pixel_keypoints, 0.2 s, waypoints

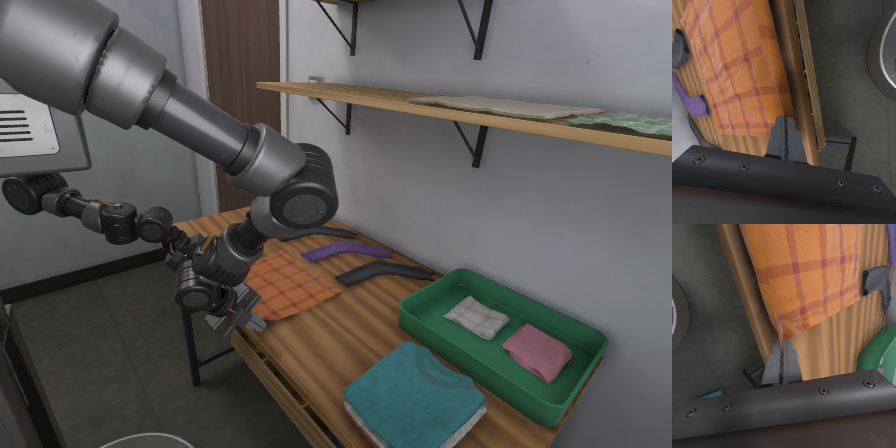R -179 233 822, 42 57 70, 62 -75 23, 2. L -346 144 997, 51 68 52, -83 55 10, 2. Base. Camera 585, 5 -91 -41

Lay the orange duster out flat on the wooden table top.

R387618500418652502423645500 L342533503371576503375572504 B500500500
